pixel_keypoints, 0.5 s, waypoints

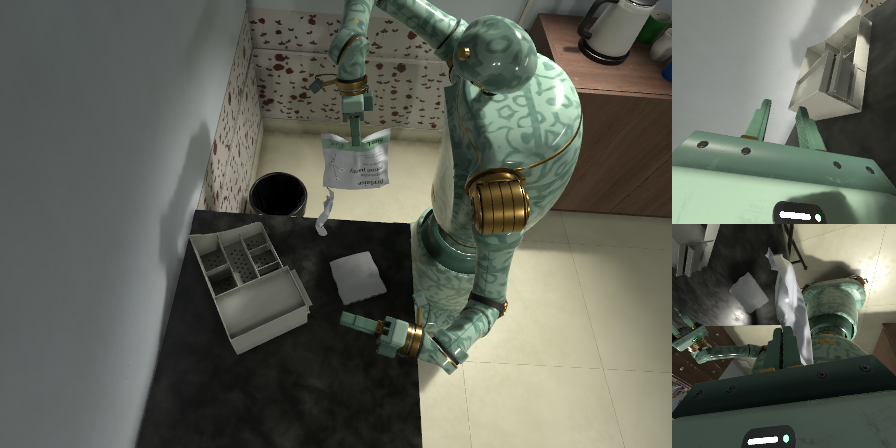R 49 -202 1034, 10 78 62, 4 -62 78, 2. L 22 198 891, -95 -28 11, 1 34 94, 36. Camera 1795, 6 -51 -86

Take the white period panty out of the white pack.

R506265604515331608517325600 L561652486508637513502633515
